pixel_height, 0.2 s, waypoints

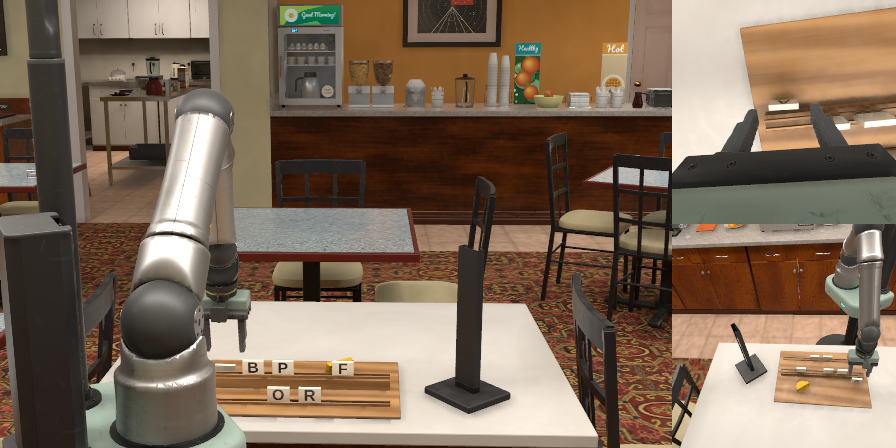R -236 642 1715, 1 99 17, 100 1 -7, 62. Base. Camera 729, 0 22 98, 100 1 0

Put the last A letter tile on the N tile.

R223348076500502500500 B500500500
